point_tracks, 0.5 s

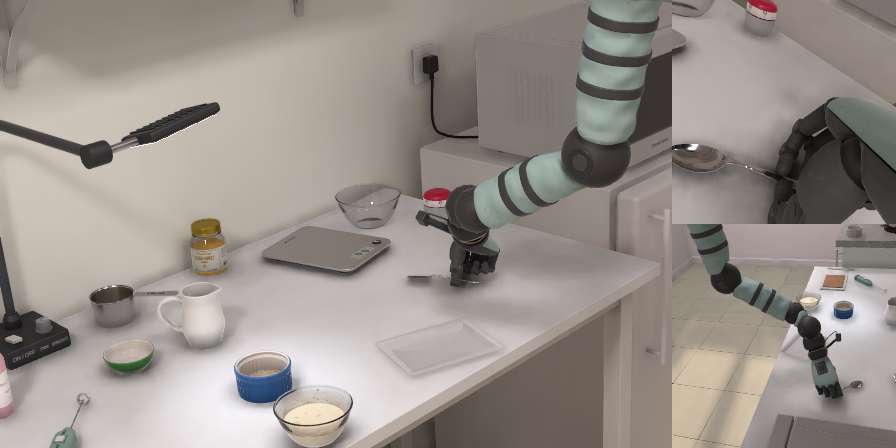R 229 108 2087, -16 88 45, 45 -35 82, 0, tips 15 35 109, 21 53 110, 5 43 74, -11 40 66, -27 37 59. Camera 865, -8 -93 -36
0: (471.5, 224.7, 2.033)
1: (456.0, 283.2, 2.079)
2: (459.9, 279.1, 2.095)
3: (0.015, 0.035, 0.109)
4: (0.021, 0.053, 0.110)
5: (0.005, 0.043, 0.074)
6: (-0.011, 0.040, 0.066)
7: (-0.027, 0.037, 0.059)

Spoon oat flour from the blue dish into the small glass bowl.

0: (471.1, 219.9, 2.029)
1: (455.5, 278.8, 2.075)
2: (459.3, 274.6, 2.091)
3: (0.016, 0.041, 0.107)
4: (0.021, 0.047, 0.107)
5: (0.005, 0.043, 0.071)
6: (-0.011, 0.041, 0.064)
7: (-0.027, 0.037, 0.057)
